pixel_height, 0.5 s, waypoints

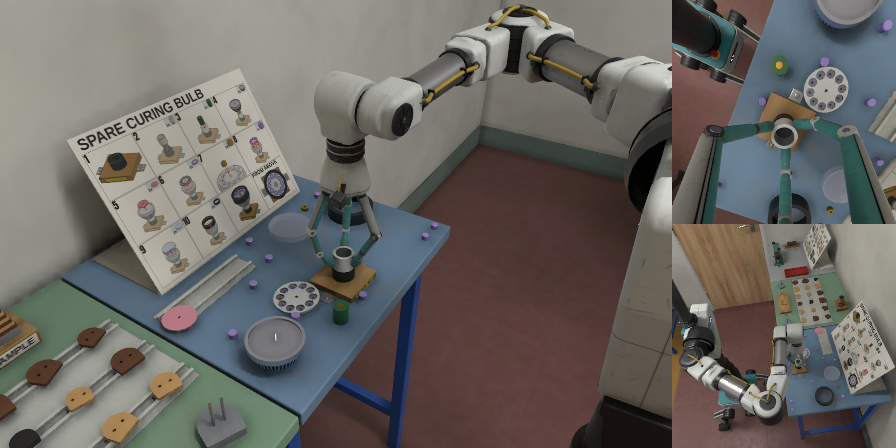R 16 588 741, 0 100 0, -79 0 61, 32, tips 0 -22 199, 21 10 200, -17 13 199. Base. Camera 644, 0 57 82, 100 0 0

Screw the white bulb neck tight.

R343256056500637500484t500509498i483501495m508482495 B500500500
